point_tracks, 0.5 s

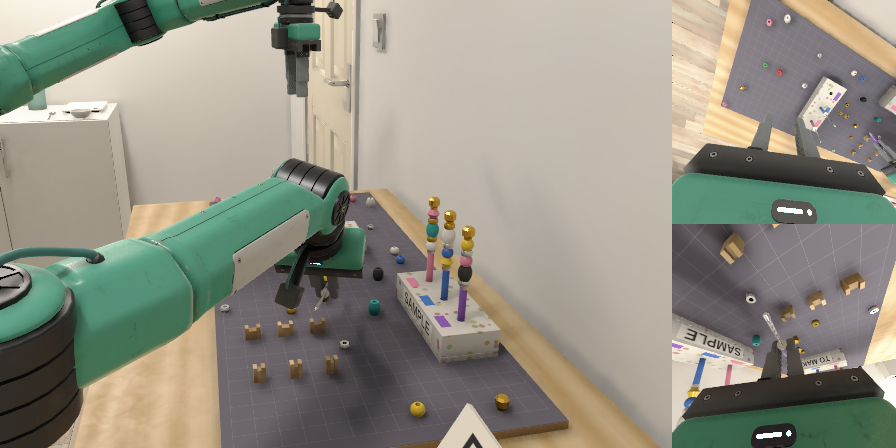R -12 88 830, 9 57 82, -99 -6 15, 9. L -74 -258 1155, 0 94 34, 48 30 -82, 32. Base. Camera 450, 0 -94 -35
0: (316.5, 239.5, 0.732)
1: (336.8, 287.7, 0.828)
2: (316.3, 286.2, 0.832)
10: (295.2, 22.5, 1.114)
11: (302.2, 90.0, 1.134)
12: (290.7, 86.8, 1.176)
base: (0.000, 0.000, 0.000)

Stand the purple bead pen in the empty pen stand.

0: (309.5, 205.7, 0.778)
1: (335.6, 268.3, 0.855)
2: (323.3, 265.5, 0.864)
10: (295.2, 22.5, 1.114)
11: (302.2, 90.1, 1.134)
12: (290.7, 86.9, 1.177)
